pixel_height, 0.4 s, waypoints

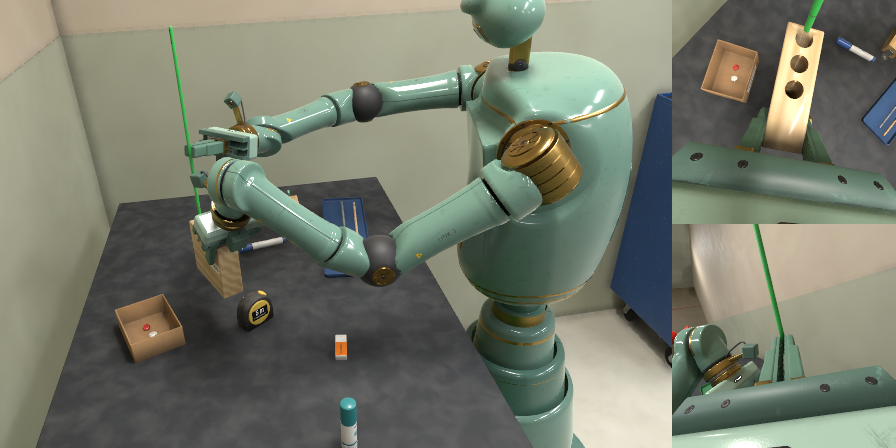R -273 386 987, -49 -20 -85, -87 -1 50, 4. L -228 557 907, -29 86 42, 82 0 57, 40. Base. Camera 752, -2 48 87, 100 3 0

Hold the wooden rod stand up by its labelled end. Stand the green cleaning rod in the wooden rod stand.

R194155354500500499496 L222251196500500500461 B500500500
